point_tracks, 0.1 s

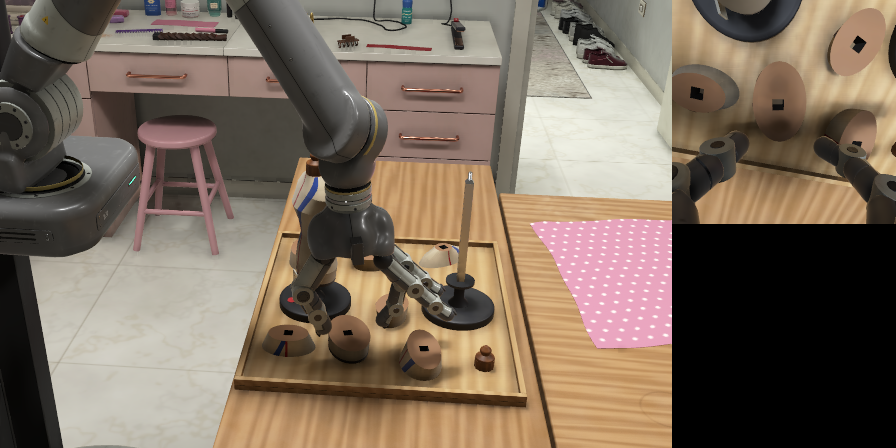R 26 128 1153, 6 88 47, 99 -11 9, 61, tips 0 -45 175, 30 122 160, 0 39 177, -30 122 160. Camera 722, 1 -89 -46
0: (350.0, 239.7, 1.097)
1: (325.1, 319.2, 1.149)
2: (382.9, 312.2, 1.156)
3: (0.000, -0.045, 0.175)
4: (0.030, 0.122, 0.160)
5: (0.000, 0.039, 0.177)
6: (-0.030, 0.122, 0.160)

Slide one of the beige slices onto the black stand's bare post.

0: (350.0, 239.5, 1.097)
1: (322.1, 319.5, 1.149)
2: (386.0, 311.6, 1.157)
3: (0.000, -0.047, 0.176)
4: (0.030, 0.126, 0.156)
5: (0.000, 0.045, 0.178)
6: (-0.030, 0.126, 0.156)
